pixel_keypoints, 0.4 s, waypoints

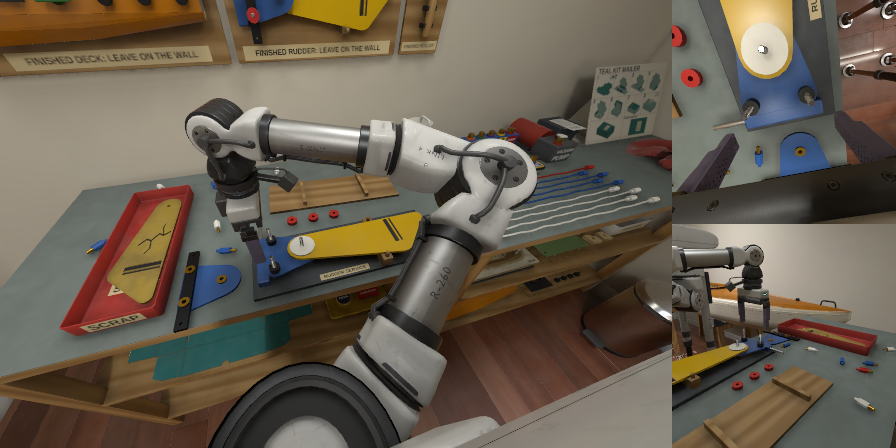R -164 24 480, 0 71 71, 28 68 -68, 110. Base. Camera 474, 0 -71 -71

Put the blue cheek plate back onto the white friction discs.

R344469450375504462369578455 B500500500
